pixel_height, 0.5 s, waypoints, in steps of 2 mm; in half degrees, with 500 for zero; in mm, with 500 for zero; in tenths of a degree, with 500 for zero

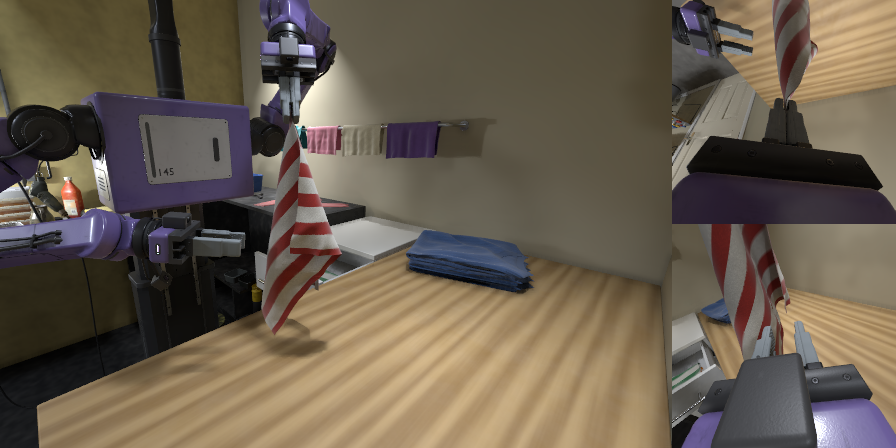R -175 173 505, 99 10 11, 11 0 -99, 30. L -79 -48 567, 8 91 -41, 98 0 20, 5. Base. Camera 1230, 0 26 97, 100 -1 0

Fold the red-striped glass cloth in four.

R235243529500499501500 L290113639500502500495 B500500499
